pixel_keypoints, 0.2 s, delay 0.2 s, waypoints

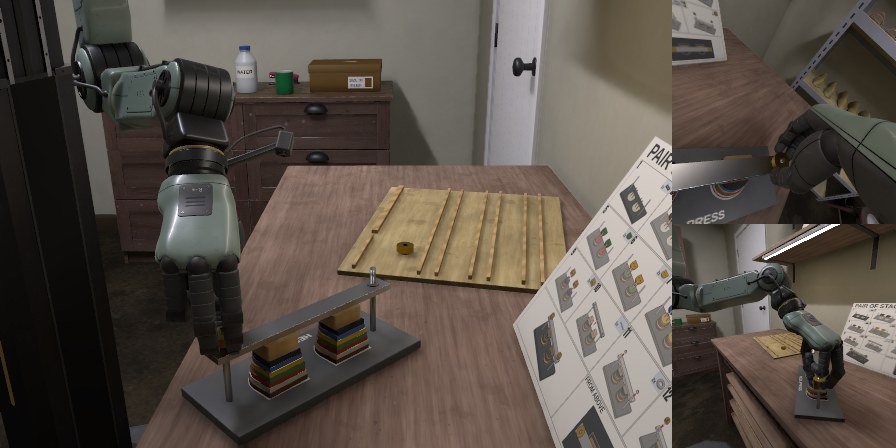R -121 112 699, 2 94 34, 9 34 -94, 23, tips 19 34 149, 31 76 150, 8 75 151, -13 49 79. Base. Camera 452, -2 -94 -35

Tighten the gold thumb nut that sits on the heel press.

R377498500387647489385664513t502519495i498487498m499493496r500500497 B500500501
